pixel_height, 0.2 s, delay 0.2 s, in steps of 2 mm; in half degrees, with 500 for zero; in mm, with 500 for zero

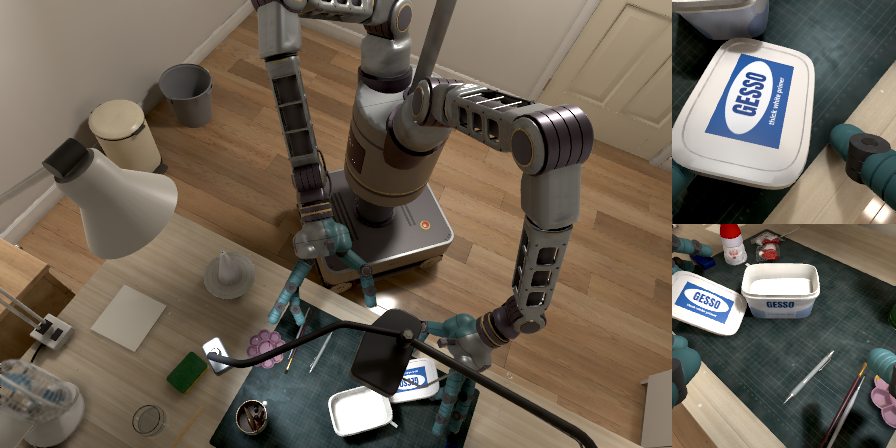R 90 1110 390, 24 51 -83, -96 0 -27, 165, tips 0 -98 232, 37 164 207, 0 96 235, -37 160 211. L 339 1243 264, -55 81 -20, -24 8 97, 90, tips 0 60 232, 37 -164 206, 0 -58 235, -37 -164 207. Camera 2017, 7 86 50, 100 -8 0

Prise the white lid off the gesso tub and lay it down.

R334306453500500500499t500500500i500500500m500500500r500503497 L423366386493501521501t500501501i500500500m500500500r500500500
